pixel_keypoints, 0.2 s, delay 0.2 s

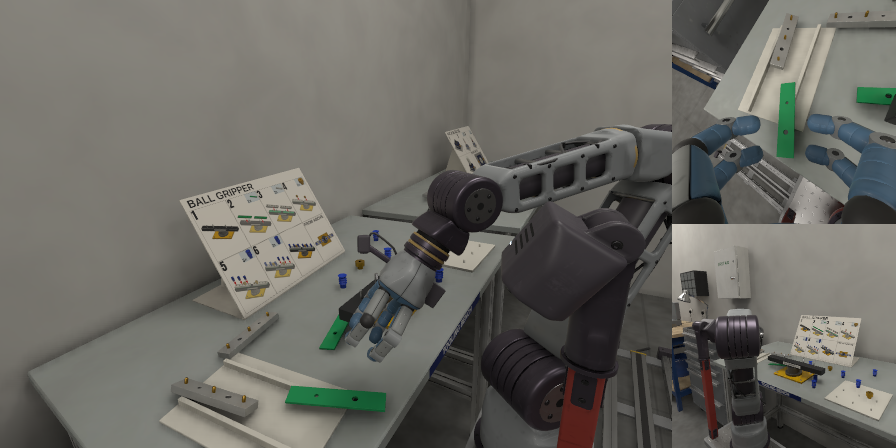R 35 173 510, -56 82 10, 13 -3 99, 46, tips 18 -31 131, 18 31 131, -18 31 130, -18 -31 131. Base. Camera 424, -8 -95 -30

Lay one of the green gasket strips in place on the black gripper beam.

R570586507522698512524674502t500500500i500500500m500501500r500500500 B500500500
